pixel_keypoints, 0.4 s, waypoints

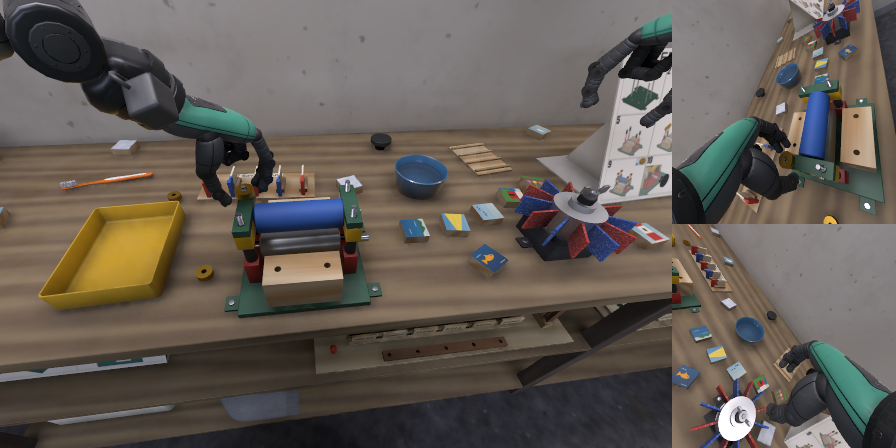R 397 -164 385, -2 70 71, -53 -62 59, 57, tips 15 11 125, 24 82 126, 6 83 126, -10 40 66, -21 40 59. L -132 -50 391, -4 70 71, -70 49 -52, 38, tips 15 -20 124, 24 -73 125, 6 -73 125, -10 -40 66, -21 -39 60. Base. Head -7 36. Camera 395, 2 -70 -71

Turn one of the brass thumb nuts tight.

R859160503816341499750309506t500499500m500500500r500500500l500500500 L386319496398468480417428514t500500500i500500500m500501500r500500500l500500500 B500500500 E499500
